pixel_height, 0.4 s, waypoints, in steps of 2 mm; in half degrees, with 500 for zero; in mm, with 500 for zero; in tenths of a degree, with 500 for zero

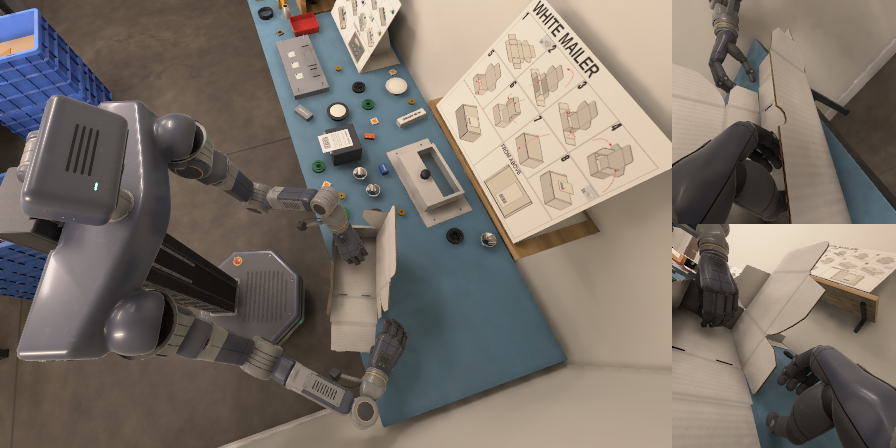R 124 988 63, 20 80 56, 41 -59 69, 36, tips 15 22 124, 21 72 125, 4 73 125, -12 73 122, -27 75 109. L 31 1002 313, 28 95 15, -29 -6 95, 31, tips 15 -24 124, 21 -70 125, 4 -70 125, -12 -71 122, -27 -73 109. Base. Camera 1824, -2 93 38, 100 2 0

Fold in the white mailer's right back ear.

R378319419500501499499t500500500i501500500m500500500r500500500l500500500 L351251405500500500501t500500500i500499501l500500500 B500500500
